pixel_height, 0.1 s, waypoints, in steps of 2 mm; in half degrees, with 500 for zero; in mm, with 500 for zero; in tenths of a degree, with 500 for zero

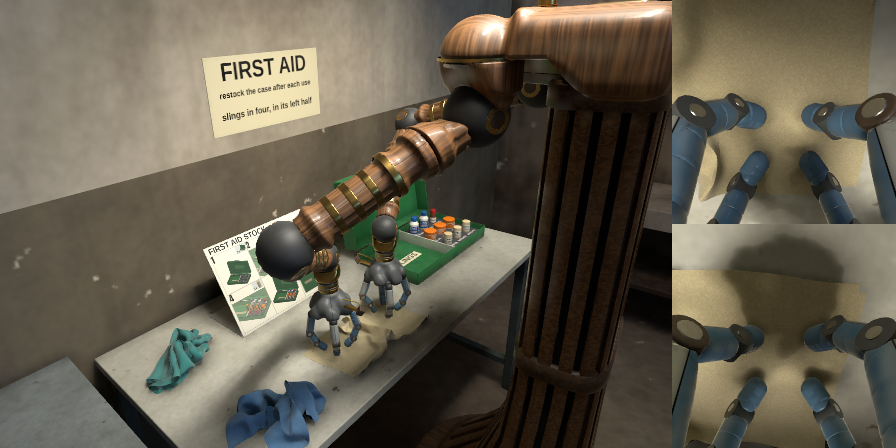R 121 854 1275, 0 100 1, 99 0 11, 55, tips 0 -38 179, 37 0 179, 0 37 179, -38 0 179. L -45 859 1104, 5 100 -4, 11 -5 -99, 49, tips 0 35 179, 35 0 179, 1 -33 178, -33 1 178. Base. Camera 1678, -2 40 92, 100 5 0

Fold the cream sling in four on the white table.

R384306411500500500499t500500500i500500500m500500500r500500500 L335343408499500499503t500501500i500500500m498496502r496497502 B500500500
